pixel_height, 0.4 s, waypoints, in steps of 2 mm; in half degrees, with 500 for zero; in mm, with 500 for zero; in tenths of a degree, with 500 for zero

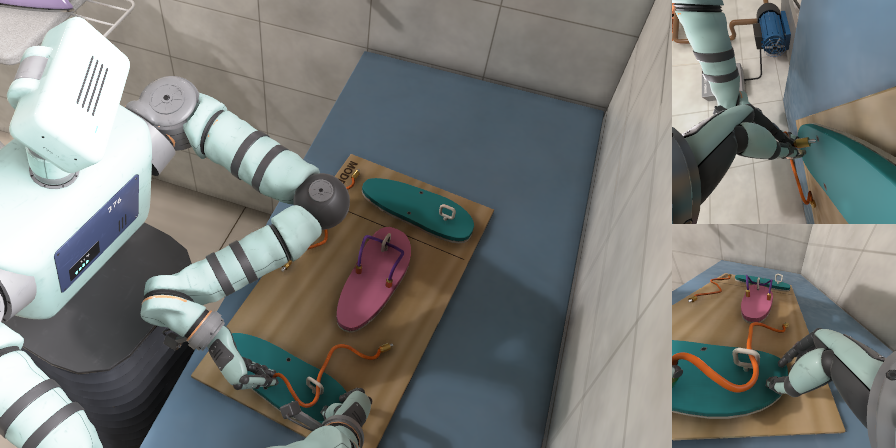R 27 1036 465, -34 84 43, 79 0 62, 10, tips 13 24 105, 13 56 105, 5 37 62. L -78 1009 500, 75 65 14, -32 17 93, 0, tips 12 -34 106, 14 -47 107, 6 -38 52. Base. Camera 1874, 2 78 63, 100 -3 0

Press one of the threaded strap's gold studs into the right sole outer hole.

R334405416500500500504t495496500i500500501m500500500 L269379429t504468485i507535480m500500500 B500500500
